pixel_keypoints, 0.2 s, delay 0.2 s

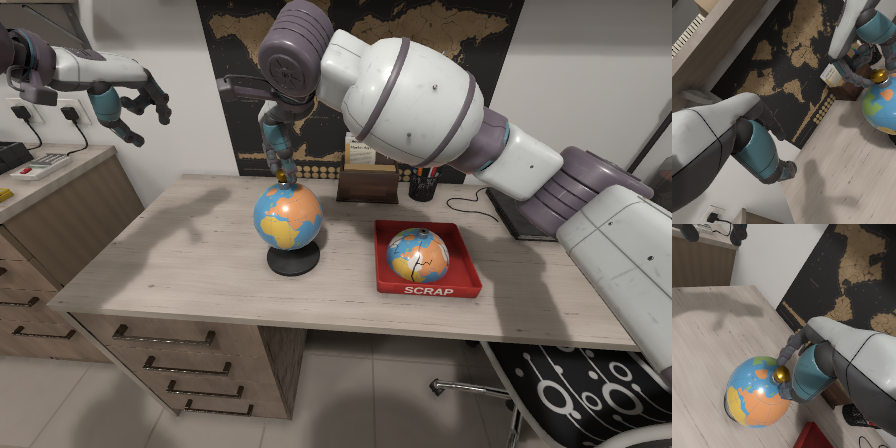R -111 -113 574, 1 78 62, -37 -57 73, 14, tips 10 33 153, 33 80 155, 9 55 86. L -360 -188 529, -9 43 90, -48 77 -42, 27, tips 21 -25 153, 22 -91 155, 8 -54 93. Base. Camera 528, 0 -78 -63

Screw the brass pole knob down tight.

R438329500447422510445415491t499517499i503484498m500500500 L274266500305364503322344498t500501500i500500500m500500500
